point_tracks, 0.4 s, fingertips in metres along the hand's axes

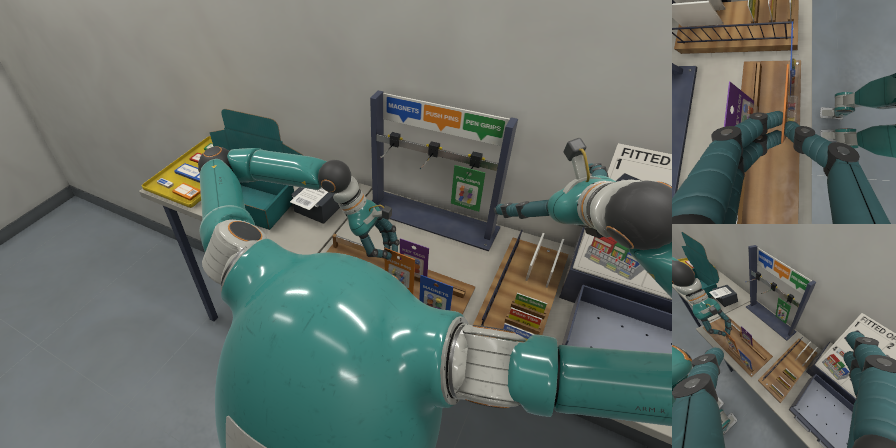R 327 -48 728, 2 -17 99, 93 -35 -8, 126, tips 0 -75 146, 12 74 147, -12 74 147. L 124 66 1128, 54 72 43, -50 69 -52, 0, tips 0 7 145, 12 -7 147, -12 -7 146. Base. Camera 983, -7 -74 -67
0: (588.0, 201.3, 0.609)
1: (502.7, 208.6, 0.733)
2: (595.0, 174.8, 0.722)
3 thumb: (0.000, -0.075, 0.146)
4 index: (0.012, 0.074, 0.147)
5 middle: (-0.012, 0.074, 0.147)
10: (361.0, 214.0, 1.076)
11: (385.3, 253.9, 1.122)
12: (389.1, 247.9, 1.133)
13 thumb: (0.000, 0.007, 0.145)
14 index: (0.012, -0.007, 0.147)
15 middle: (-0.012, -0.007, 0.146)
base: (0.000, 0.000, 0.000)

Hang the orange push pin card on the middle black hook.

0: (588.1, 201.3, 0.609)
1: (502.8, 208.6, 0.733)
2: (595.0, 174.9, 0.722)
10: (365.0, 175.7, 1.036)
11: (390.0, 218.6, 1.083)
12: (393.9, 212.6, 1.093)
13 thumb: (0.000, -0.002, 0.141)
14 index: (0.012, 0.001, 0.143)
15 middle: (-0.012, 0.000, 0.143)
